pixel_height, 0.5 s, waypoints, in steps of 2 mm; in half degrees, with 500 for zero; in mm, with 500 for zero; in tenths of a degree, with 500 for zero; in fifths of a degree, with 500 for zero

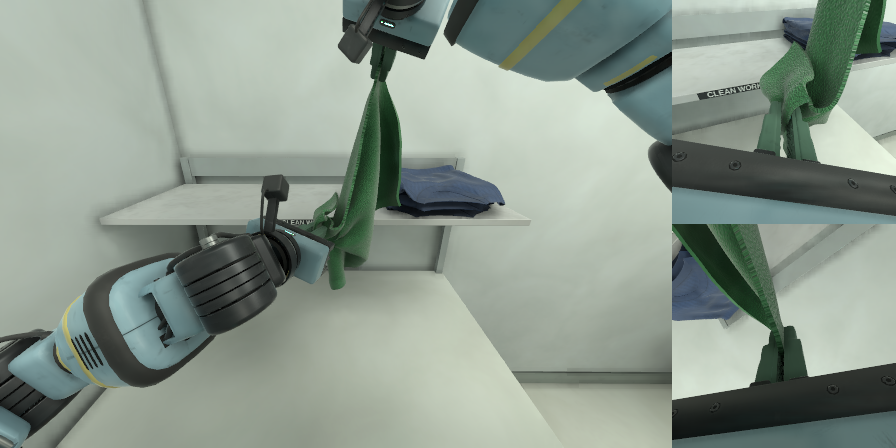R 70 -75 445, 3 45 89, -93 -31 18, 3. L -34 175 383, 32 17 93, 90 25 -35, 8. Base. Head 0 23. Camera 1447, 0 39 92, 100 0 0

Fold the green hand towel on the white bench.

R375063765500499494497 L320230636497500493497 B500500500
